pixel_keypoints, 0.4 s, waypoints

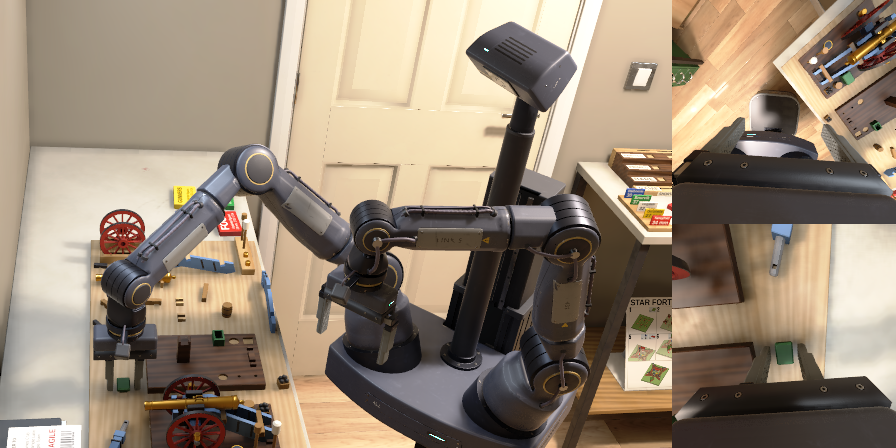R -393 294 1740, -14 85 51, -97 -1 -25, 38. L 27 195 1573, -14 85 51, -83 -38 41, 110. Base. Camera 1208, 14 -85 -50

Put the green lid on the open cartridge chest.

R290658500294734497283734503 L526584500483648500548697500 B500500500
